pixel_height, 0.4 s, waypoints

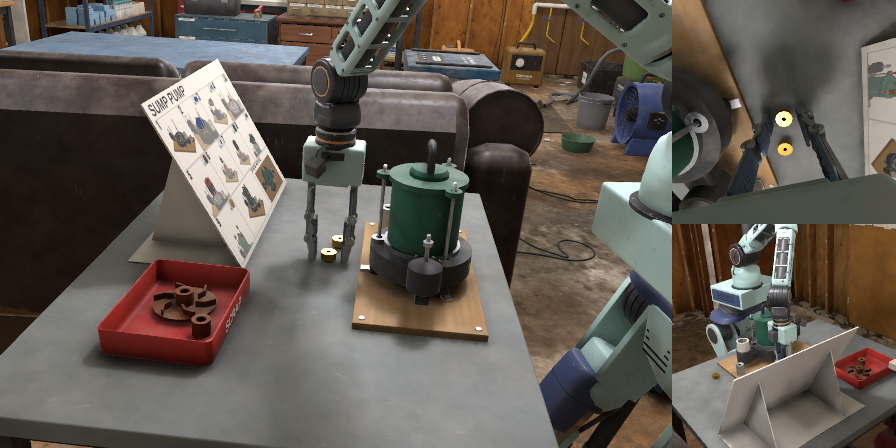R 12 466 964, -1 100 1, -99 -1 10, 42. Base. Camera 481, 2 40 92, 100 -5 0

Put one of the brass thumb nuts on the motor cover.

R328245016500500500474 B500500500
